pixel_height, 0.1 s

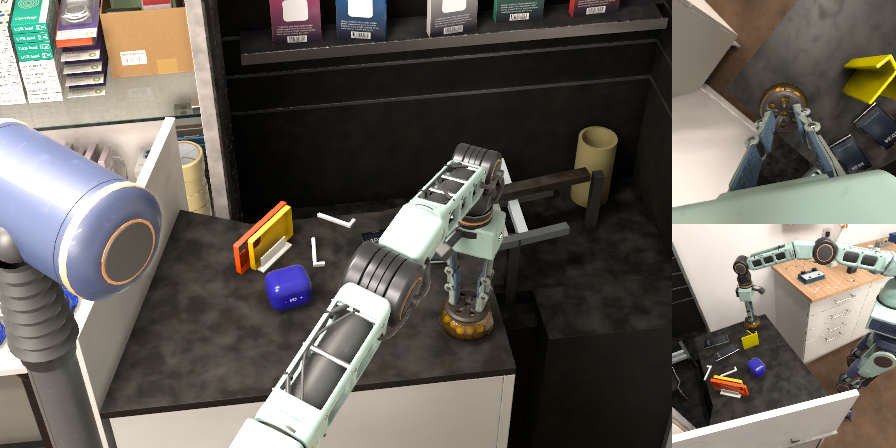R 178 1386 1333, 0 100 0, -92 1 40, 34. Camera 1463, -2 67 74, 100 3 0

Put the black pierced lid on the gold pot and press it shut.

R467284106500500500500
